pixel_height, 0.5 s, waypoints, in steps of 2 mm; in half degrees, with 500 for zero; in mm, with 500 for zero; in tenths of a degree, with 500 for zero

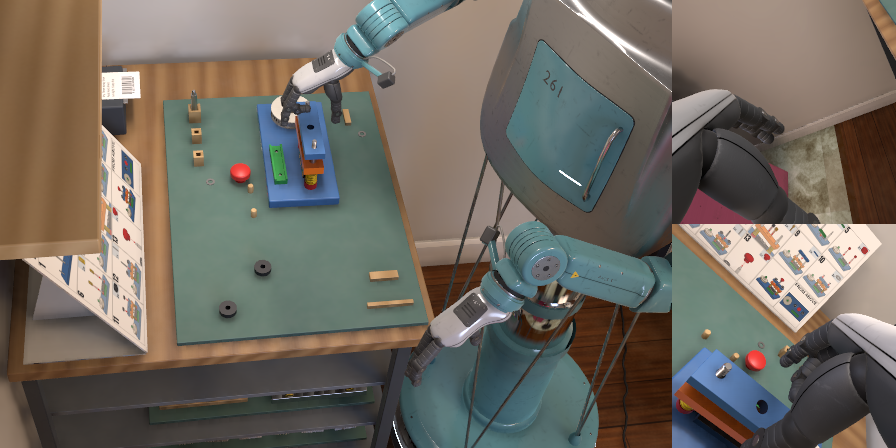R 49 1169 1249, -3 100 -1, -99 -3 -14, 57, tips 15 1 126, 20 94 127, 5 53 106. L 257 1184 770, 0 100 0, 84 0 55, 96, tips 15 12 123, 21 -106 124, 4 -106 125. Base. Camera 2105, 6 76 65, 100 -8 0

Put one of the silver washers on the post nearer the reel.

R309116468500500500515t501486497i496511496m501490468 L444355461 B500500500
